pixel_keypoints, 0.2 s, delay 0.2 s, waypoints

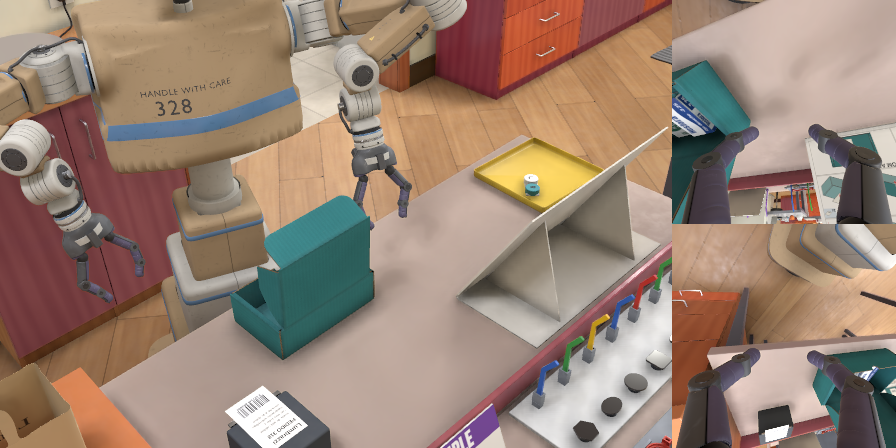R -393 108 1448, 39 76 52, 69 -62 38, 54, tips 0 -36 146, 0 35 147. L 100 -14 1575, 23 94 26, 88 -31 35, 58, tips 0 37 146, 0 -37 147. Base. Camera 1846, -5 -80 -60

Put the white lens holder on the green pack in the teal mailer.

R252511501273603501302568499t500500500i500500501 L589383526615462522581475527t500500500i500500500 B500500500
